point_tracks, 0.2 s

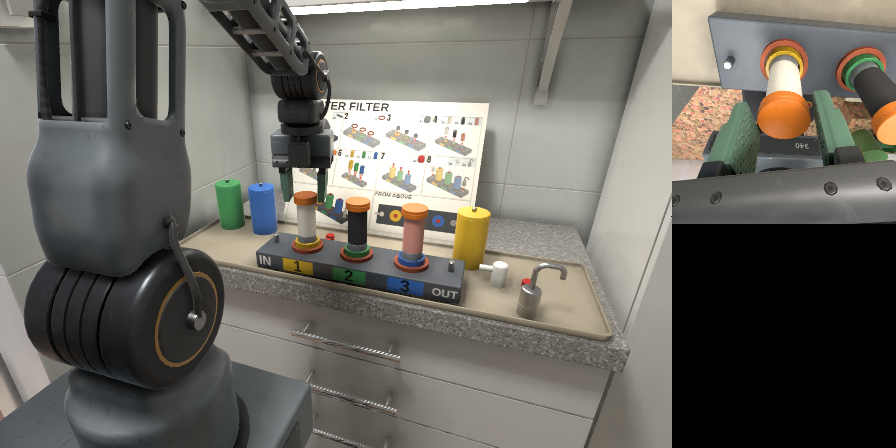R -53 -55 668, 1 91 41, 99 3 -10, 48. Camera 364, -2 -91 -40
0: (301.2, 120.4, 0.619)
1: (285.0, 190.8, 0.671)
2: (323.7, 191.8, 0.665)

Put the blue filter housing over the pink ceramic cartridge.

0: (297.7, 106.3, 0.617)
1: (275.8, 178.4, 0.668)
2: (326.5, 178.6, 0.664)
